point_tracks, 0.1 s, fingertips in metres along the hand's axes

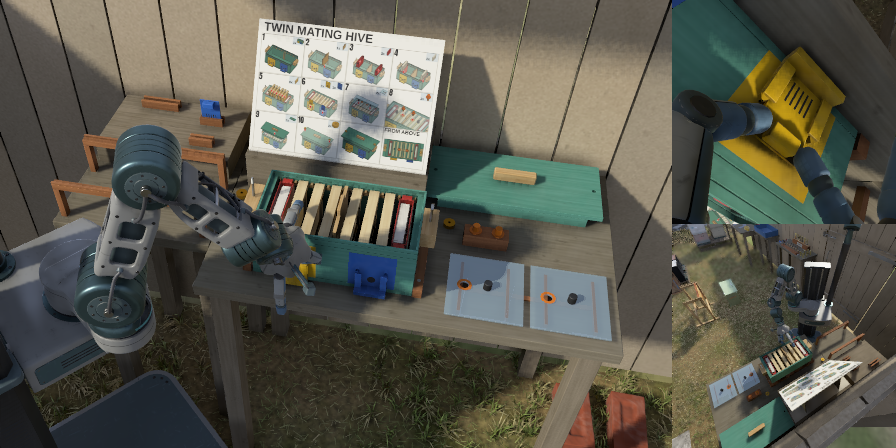R -95 68 1540, 8 16 98, -98 -14 11, 31, tips 0 -25 157, 110 0 149, 0 24 156, -109 0 149. Base. Camera 1223, 2 -71 -70
0: (280.3, 248.6, 1.422)
1: (301.3, 257.4, 1.537)
2: (277.3, 254.0, 1.543)
3 thumb: (0.000, -0.025, 0.157)
4 index: (0.110, 0.000, 0.149)
5 middle: (0.000, 0.024, 0.156)
6 ring: (-0.109, 0.000, 0.149)
base: (0.000, 0.000, 0.000)

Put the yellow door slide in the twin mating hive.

0: (280.3, 248.5, 1.422)
1: (303.9, 257.8, 1.537)
2: (274.8, 253.6, 1.543)
3 thumb: (0.000, -0.030, 0.158)
4 index: (0.124, 0.000, 0.138)
5 middle: (0.000, 0.030, 0.158)
6 ring: (-0.124, 0.000, 0.138)
